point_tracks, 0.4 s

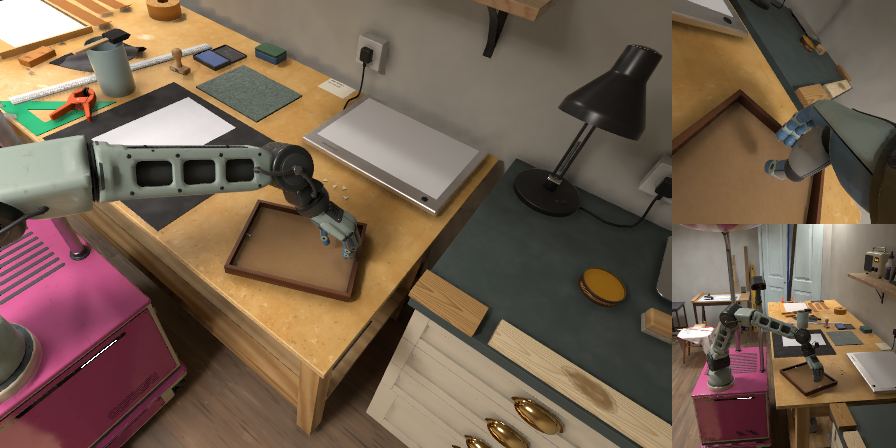R 2 38 824, -8 66 75, 98 20 -7, 29, tips 12 19 105, 17 60 105, 3 61 106, -10 60 103, -23 62 92. Camera 1586, 9 -66 -75
0: (341.5, 200.4, 0.735)
1: (324.5, 239.0, 0.826)
2: (347.7, 243.9, 0.823)
3: (0.012, 0.019, 0.105)
4: (0.017, 0.060, 0.105)
5: (0.003, 0.061, 0.106)
6: (-0.010, 0.060, 0.103)
7: (-0.023, 0.062, 0.092)

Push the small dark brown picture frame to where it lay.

0: (346.7, 203.2, 0.737)
1: (329.3, 241.4, 0.828)
2: (352.2, 246.2, 0.825)
3: (0.012, 0.019, 0.104)
5: (0.003, 0.060, 0.106)
